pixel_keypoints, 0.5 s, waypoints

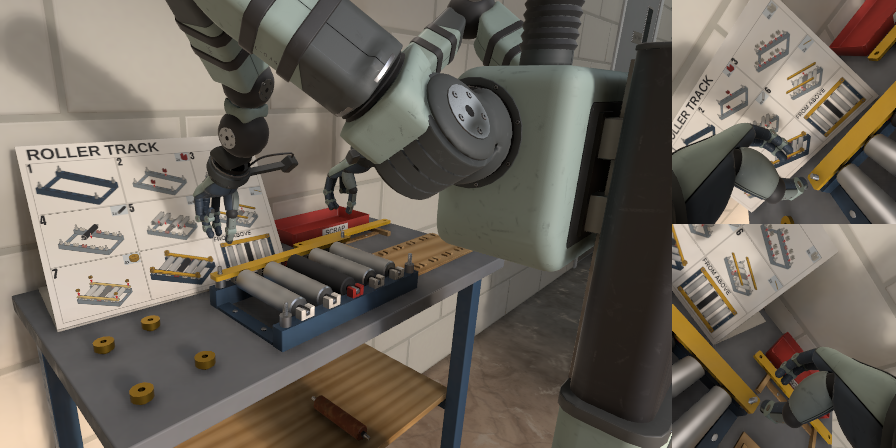R 11 -37 966, -2 96 29, -70 -22 68, 31, tips 13 18 104, 20 62 105, 6 62 105, -8 34 55. L -193 16 771, -2 96 29, 71 22 -67, 31, tips 12 -17 105, 20 -61 105, 5 -61 105, -8 -34 55. Base. Camera 375, 2 -96 -29

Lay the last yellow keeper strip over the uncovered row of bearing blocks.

R505387500514476497495468502t500500500i500500500m500500500r500500500 L382407502394517504379507499t500500500i500500500m500500500r500500500 B500500500
